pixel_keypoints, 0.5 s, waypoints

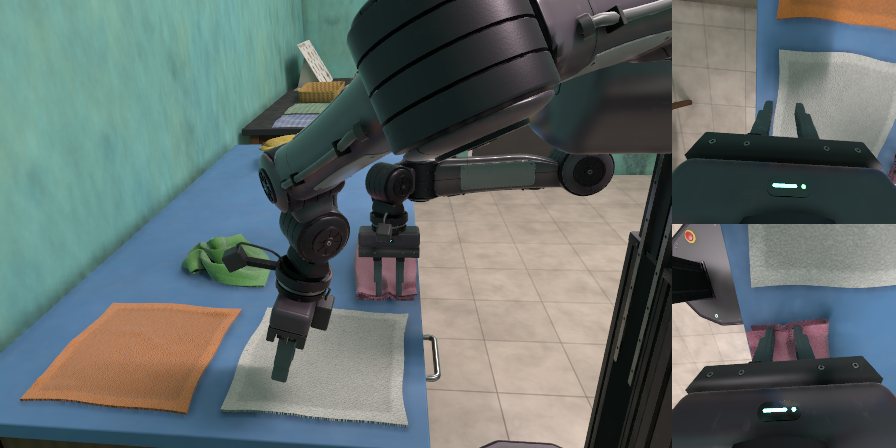R 101 124 955, 3 95 31, -99 0 11, 26. L -70 186 673, -22 88 43, 12 -41 90, 32. Base. Camera 1285, -4 -91 -41

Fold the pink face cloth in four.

R553509502561597502543596501 L464596500 B500500500
